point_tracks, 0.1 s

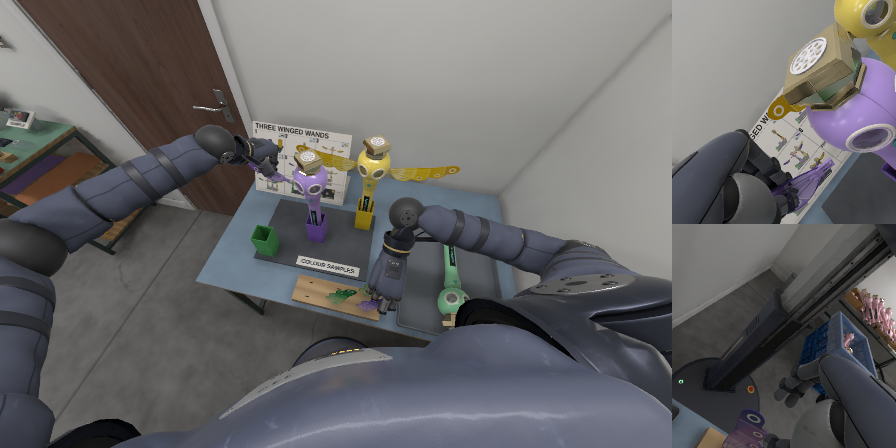R 124 178 563, -7 58 81, -23 79 -58, 35, tips 15 22 124, 23 72 126, 6 72 125, -10 40 66, -22 39 60. L -189 -153 657, -8 40 91, -48 79 -39, 0, tips 16 -40 124, 21 -50 126, 3 -49 125, -12 -47 121, -27 -49 109. Base. Head -16 57. Camera 810, 0 -54 -84
0: (398.8, 275.4, 0.465)
1: (385.3, 283.5, 0.579)
2: (383.2, 304.7, 0.547)
3: (0.015, 0.022, 0.124)
4: (0.023, 0.072, 0.126)
5: (0.006, 0.072, 0.125)
6: (-0.010, 0.040, 0.066)
7: (-0.022, 0.039, 0.060)
10: (261.5, 140.8, 0.547)
11: (268.4, 173.1, 0.653)
12: (272.4, 168.3, 0.661)
13: (0.016, -0.040, 0.124)
14: (0.021, -0.050, 0.126)
15: (0.003, -0.049, 0.125)
16: (-0.012, -0.047, 0.121)
17: (-0.027, -0.049, 0.109)
base: (0.000, 0.000, 0.000)
head: (-0.280, 0.995)

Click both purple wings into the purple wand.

0: (398.4, 275.7, 0.467)
1: (385.1, 284.1, 0.580)
2: (383.0, 304.4, 0.549)
3: (0.015, 0.024, 0.124)
4: (0.023, 0.069, 0.126)
5: (0.006, 0.070, 0.125)
7: (-0.021, 0.039, 0.059)
10: (261.5, 140.7, 0.547)
11: (268.3, 173.1, 0.652)
12: (272.4, 168.3, 0.660)
13: (0.017, -0.073, 0.106)
14: (0.018, -0.026, 0.113)
15: (0.004, -0.044, 0.123)
16: (-0.011, -0.042, 0.119)
